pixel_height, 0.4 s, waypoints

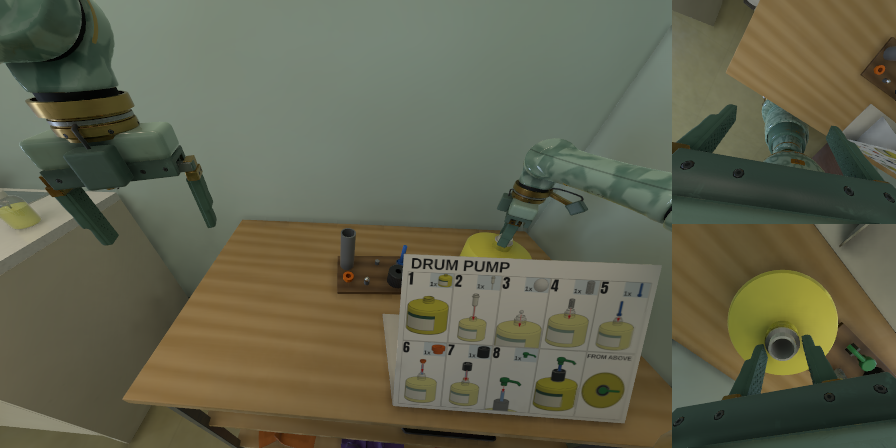R 447 391 449, 2 100 -1, -59 0 -80, 44. L -234 184 235, 0 100 0, 96 0 29, 110. Base. Camera 546, 0 61 79, 100 0 0

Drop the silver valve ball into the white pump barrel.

R504236155500500500500 L160224362500500500500 B500500500
